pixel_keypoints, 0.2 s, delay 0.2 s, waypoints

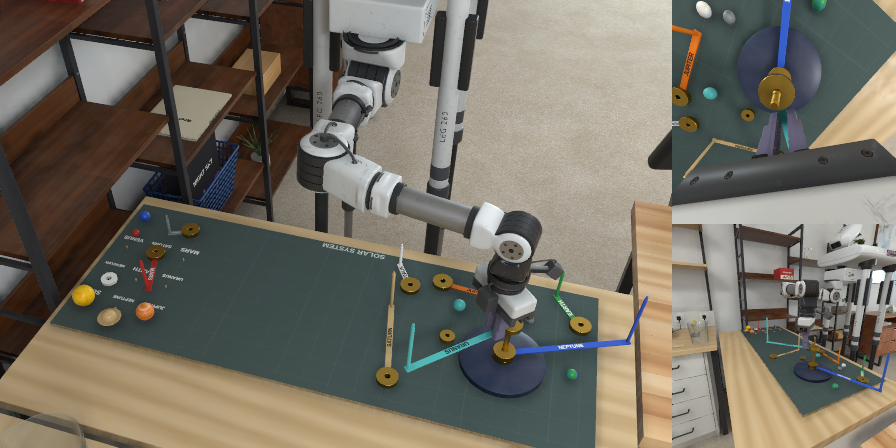R 284 187 1236, -1 75 66, 44 60 -67, 11. Base. Camera 1086, 0 -75 -66

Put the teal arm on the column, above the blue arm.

R664611525650672520657683526 B500500500
